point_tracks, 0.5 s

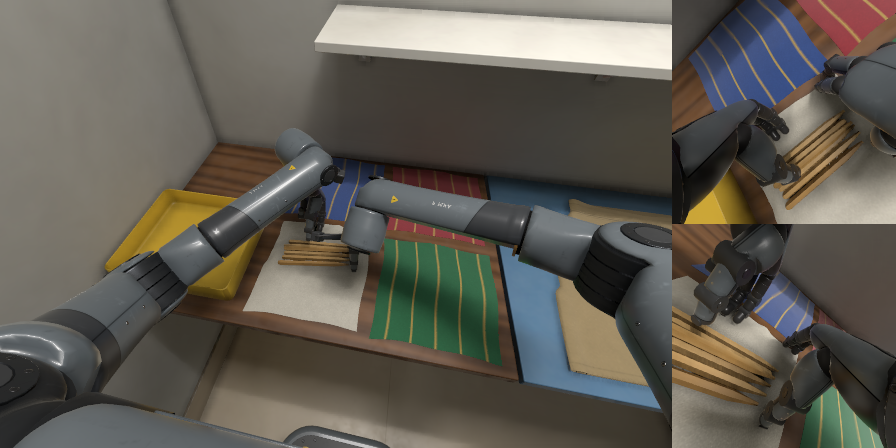R 54 55 746, 0 64 77, 19 -76 62, 96, tips 17 -13 121, 29 106 123, 6 107 125, -13 41 67. L -58 16 746, -8 96 28, -17 26 -95, 52, tips 17 -14 124, 27 -82 125, 6 -82 125, -13 -40 67. Base. Head 11 50. Camera 627, 0 -64 -77
0: (359.6, 213.1, 0.654)
1: (353.1, 265.0, 0.710)
2: (360.0, 227.2, 0.782)
3: (0.017, -0.013, 0.121)
4: (0.029, 0.106, 0.123)
5: (0.006, 0.107, 0.125)
6: (-0.013, 0.041, 0.067)
10: (314.9, 181.1, 0.713)
11: (308.0, 233.7, 0.712)
12: (315.1, 225.5, 0.781)
13: (0.017, -0.014, 0.124)
14: (0.027, -0.082, 0.125)
15: (0.006, -0.082, 0.125)
16: (-0.013, -0.040, 0.067)
base: (0.000, 0.000, 0.000)
head: (0.199, 0.881)

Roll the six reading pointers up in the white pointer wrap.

0: (360.3, 209.7, 0.649)
1: (353.5, 262.3, 0.705)
2: (360.5, 224.7, 0.777)
3: (0.017, -0.013, 0.122)
5: (0.006, 0.106, 0.125)
10: (306.8, 179.3, 0.700)
11: (300.9, 231.9, 0.718)
12: (309.1, 220.7, 0.781)
13: (0.017, -0.013, 0.123)
14: (0.027, -0.081, 0.125)
15: (0.006, -0.080, 0.125)
